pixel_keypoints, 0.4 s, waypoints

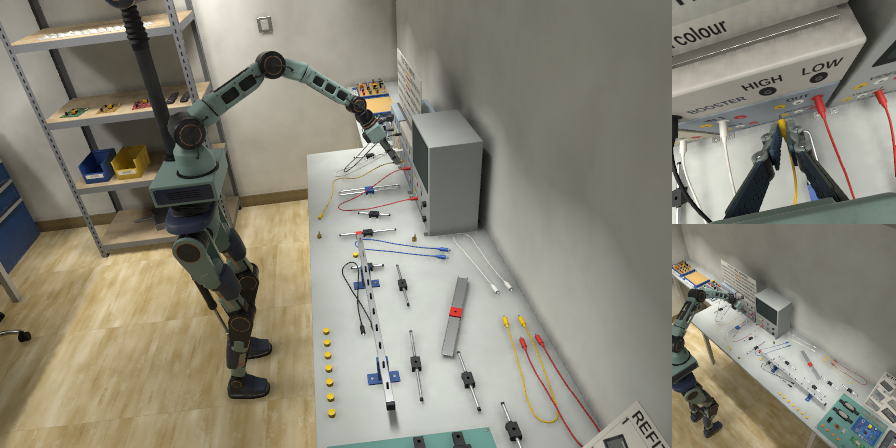R 239 -265 1949, 59 65 48, 7 54 -84, 11. Base. Camera 994, -10 -83 -55

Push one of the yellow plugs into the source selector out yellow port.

R543367501558399498559402503 B500500500
